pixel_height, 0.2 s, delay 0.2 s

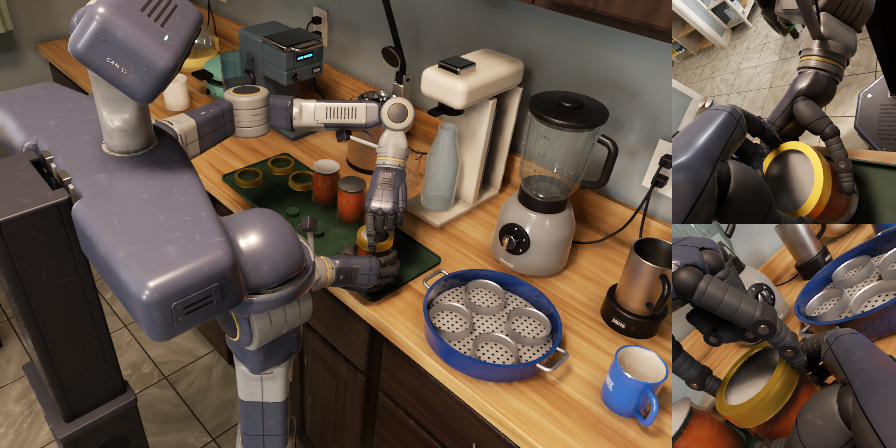R 99 767 941, 39 31 87, 91 0 -41, 63, tips 15 6 125, 21 83 125, 4 85 125, -12 86 122, -28 81 109. L 96 719 938, 0 100 -1, 19 1 98, 46, tips 15 -6 125, 15 -88 126, 6 -45 63, -10 -43 56, -22 -42 51. Base. Camera 841, 1 60 80, 100 -2 0

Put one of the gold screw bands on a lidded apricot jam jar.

R374251073500500500485t498536494i499482498m500490499r500495500l500499500 L375233121500500500497t500501500i500499500m500500500r500500500l501500500 B500500500
